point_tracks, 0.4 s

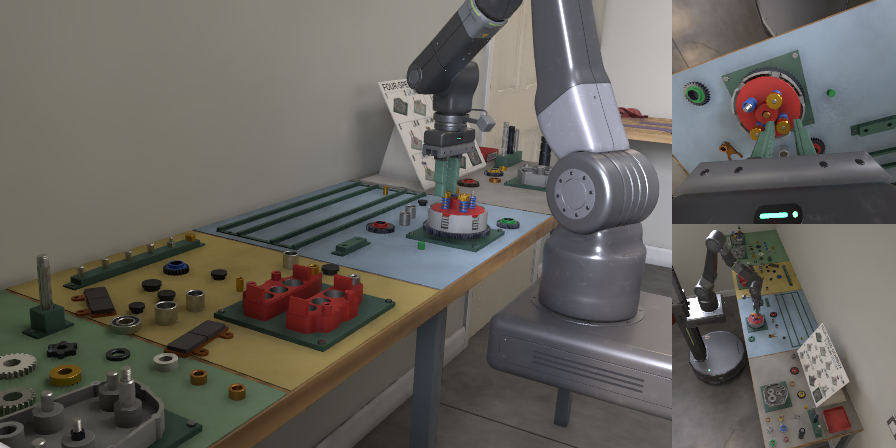R 220 -70 1483, -3 96 28, -71 18 -69, 26. Base. Camera 1283, 3 -96 -27
0: (449.4, 128.6, 1.450)
1: (451.7, 186.5, 1.499)
2: (437.8, 189.8, 1.467)
base: (0.000, 0.000, 0.000)

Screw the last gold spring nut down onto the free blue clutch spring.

0: (450.1, 121.6, 1.446)
1: (451.7, 179.8, 1.496)
2: (439.3, 183.2, 1.462)
